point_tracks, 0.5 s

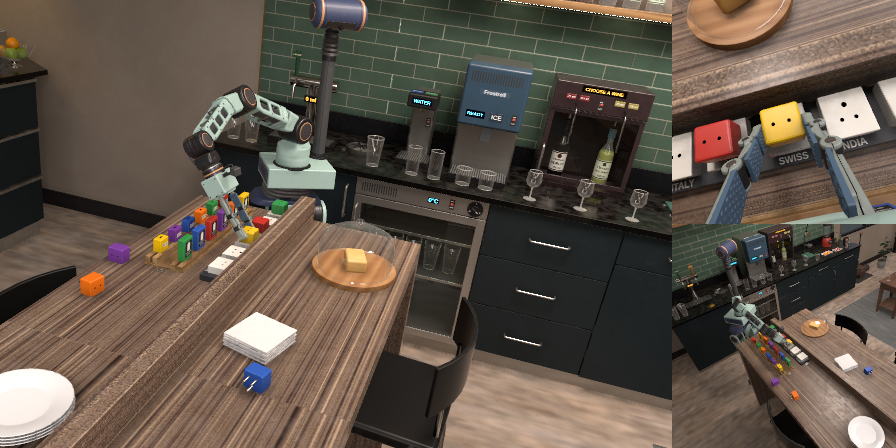R -271 15 1865, 45 87 18, -28 33 -90, 47. Base. Camera 842, 12 -91 -39
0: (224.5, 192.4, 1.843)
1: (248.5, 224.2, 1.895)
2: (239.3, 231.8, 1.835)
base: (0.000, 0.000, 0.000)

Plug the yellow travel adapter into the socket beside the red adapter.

0: (224.6, 191.1, 1.840)
1: (247.9, 223.4, 1.890)
2: (240.1, 230.1, 1.838)
